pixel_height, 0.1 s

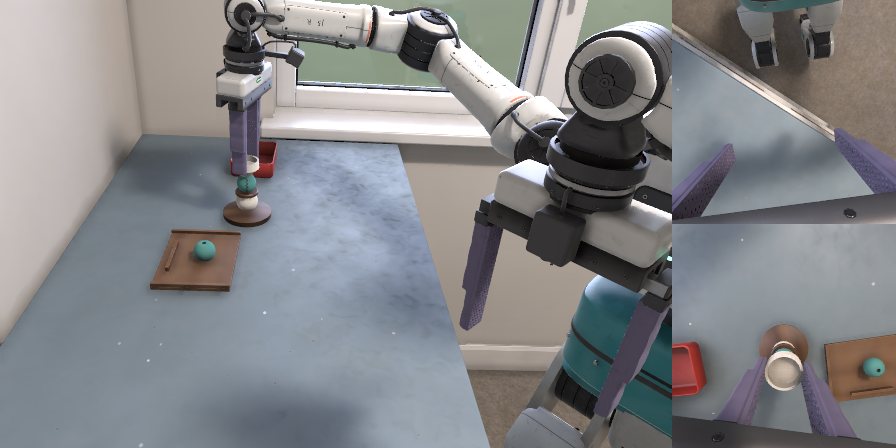R -136 443 946, -1 100 0, -26 -1 -97, 45. L 203 361 394, 0 100 0, 68 0 -73, 128. Base. Camera 555, 3 51 86, 100 -6 0

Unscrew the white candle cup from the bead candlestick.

R245165102501499499490 L533352193500500500500 B500500500
